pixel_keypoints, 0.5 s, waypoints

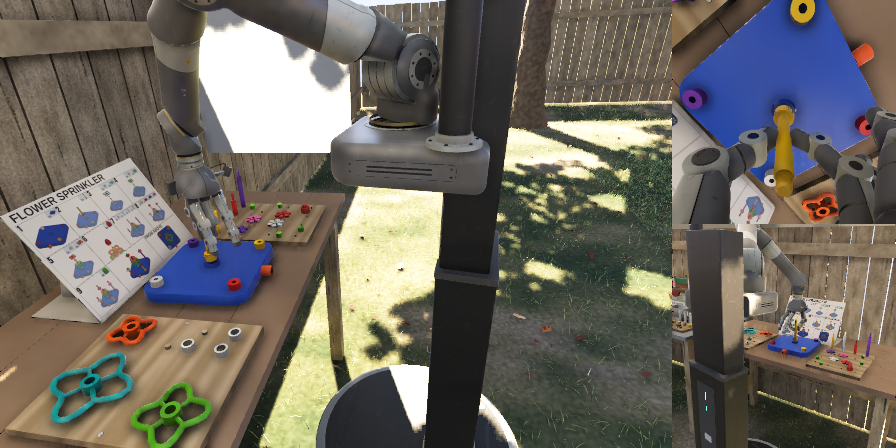R -332 20 1028, 5 90 43, 69 28 -67, 9, tips 0 -17 175, 30 95 176, 0 15 177, -30 95 176. Base. Camera 559, -5 -90 -43

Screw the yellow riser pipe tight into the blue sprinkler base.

R360444499365507499374512499t500495500i500500500m500504500r500500500 B500500500
